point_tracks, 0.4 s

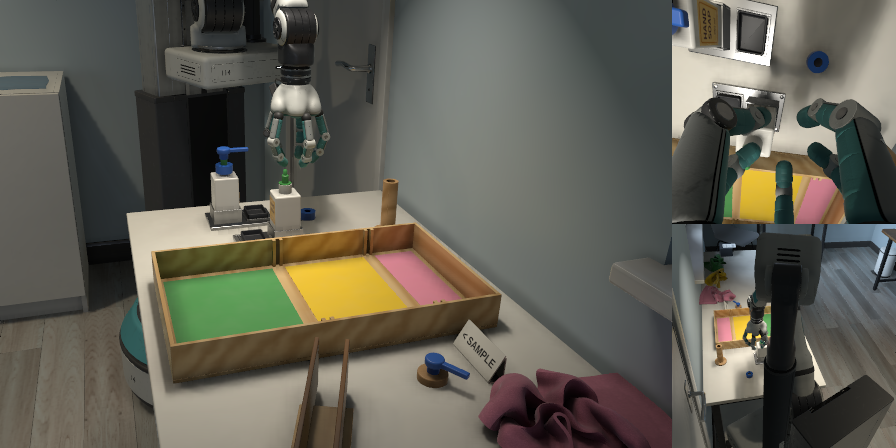R -82 -138 1299, -3 93 38, 91 18 -38, 49, tips 0 -33 147, 31 -10 146, 19 26 147, -19 26 146, -31 -10 147. Base. Camera 543, 3 -92 -39
0: (294.8, 96.4, 1.254)
1: (279.9, 153.0, 1.312)
2: (309.9, 157.7, 1.286)
3: (0.000, -0.033, 0.147)
4: (0.031, -0.010, 0.146)
5: (0.019, 0.026, 0.147)
6: (-0.019, 0.026, 0.146)
7: (-0.031, -0.010, 0.147)
base: (0.000, 0.000, 0.000)

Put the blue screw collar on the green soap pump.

0: (304.2, 130.0, 1.335)
1: (288.7, 181.9, 1.392)
2: (318.3, 186.5, 1.370)
4: (0.032, -0.010, 0.146)
5: (0.019, 0.027, 0.147)
